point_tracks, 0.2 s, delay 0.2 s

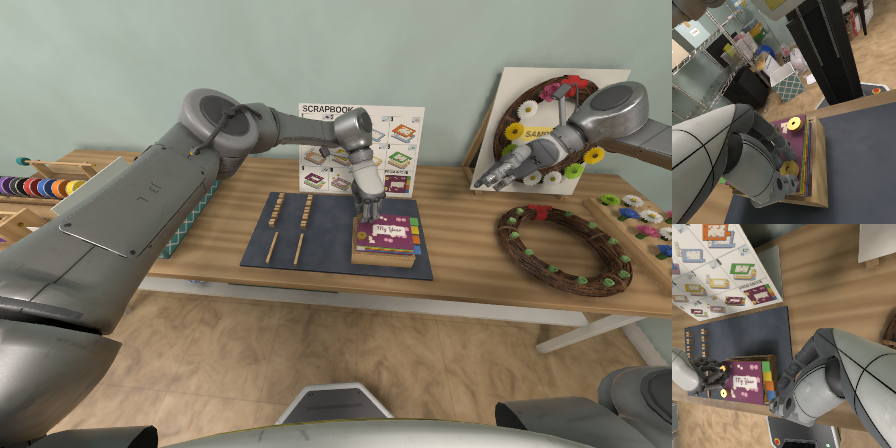R 347 -100 531, -83 55 -2, 5 12 99, 5, tips 16 35 135, 17 66 135, 7 47 80, -11 44 71. L 77 -26 648, 0 67 74, -41 -67 61, 16, tips 16 -33 134, 26 -65 135, 7 -65 135, -11 -47 60. Base. Head -3 48. Camera 566, 0 -67 -75
0: (525.0, 152.3, 0.534)
1: (486.5, 178.5, 0.519)
2: (480.1, 181.7, 0.543)
3: (0.016, 0.035, 0.135)
4: (0.017, 0.066, 0.135)
5: (0.007, 0.047, 0.080)
6: (-0.011, 0.044, 0.071)
10: (365.9, 179.6, 0.558)
11: (358.9, 209.7, 0.658)
12: (365.0, 217.9, 0.637)
13: (0.016, -0.033, 0.134)
14: (0.026, -0.065, 0.135)
15: (0.007, -0.065, 0.135)
16: (-0.011, -0.047, 0.060)
base: (0.000, 0.000, 0.000)
head: (-0.052, 0.837)

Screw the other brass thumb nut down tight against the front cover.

0: (525.1, 152.3, 0.534)
1: (486.6, 178.5, 0.518)
2: (480.1, 181.8, 0.544)
10: (366.2, 179.6, 0.558)
11: (360.3, 211.1, 0.654)
12: (363.7, 216.0, 0.641)
13: (0.015, -0.059, 0.124)
14: (0.024, -0.050, 0.130)
15: (0.006, -0.052, 0.129)
